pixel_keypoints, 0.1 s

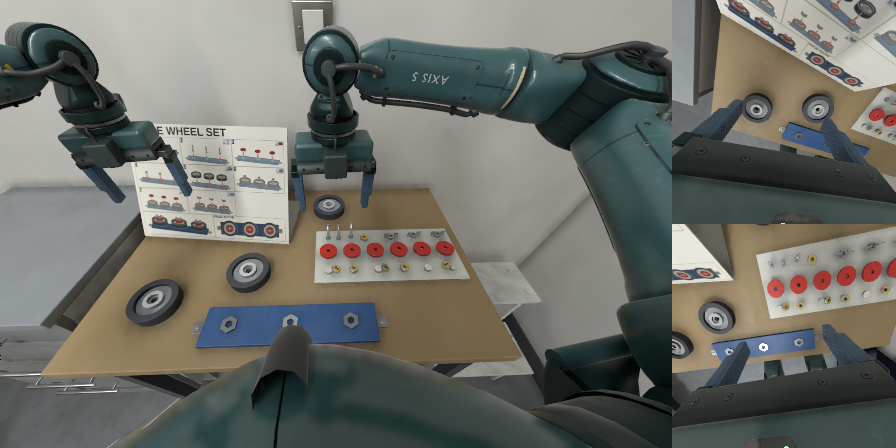R -4 -40 407, 0 71 70, 100 -7 7, 102. L -349 -61 424, 0 71 71, 99 -12 12, 110. Base. Head -10 45. Camera 482, 0 -71 -70

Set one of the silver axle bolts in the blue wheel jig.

R498390639479469633518475590 L271355501 B500500500
